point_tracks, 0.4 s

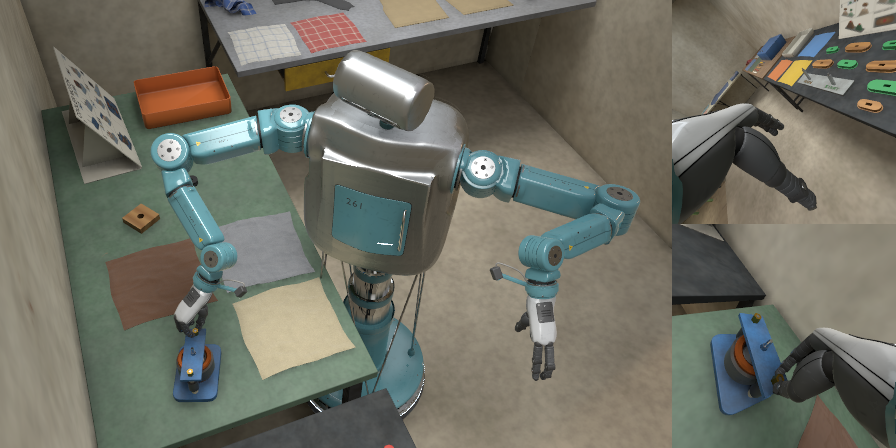R -355 269 1640, -3 69 73, -76 46 -47, 1, tips 9 35 124, 17 56 126, 6 45 69. L 408 269 1379, -4 68 73, -16 -73 67, 96, tips 15 12 123, 21 -106 124, 4 -106 125. Base. Camera 1512, 3 -68 -73
0: (187.8, 301.3, 1.553)
1: (197.6, 327.7, 1.645)
2: (190.4, 332.1, 1.635)
3: (0.009, 0.035, 0.124)
4: (0.017, 0.056, 0.126)
5: (0.006, 0.045, 0.069)
10: (542.9, 317.1, 1.292)
11: (518.0, 326.9, 1.418)
12: (537.9, 373.8, 1.341)
13: (0.015, 0.012, 0.123)
14: (0.021, -0.106, 0.124)
15: (0.004, -0.106, 0.125)
base: (0.000, 0.000, 0.000)

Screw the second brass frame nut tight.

0: (187.6, 300.9, 1.554)
1: (198.5, 326.5, 1.647)
2: (189.3, 332.2, 1.635)
3: (0.007, 0.032, 0.124)
4: (0.022, 0.060, 0.126)
5: (0.006, 0.045, 0.068)
10: (542.8, 316.9, 1.292)
11: (518.0, 326.8, 1.418)
12: (537.9, 373.6, 1.341)
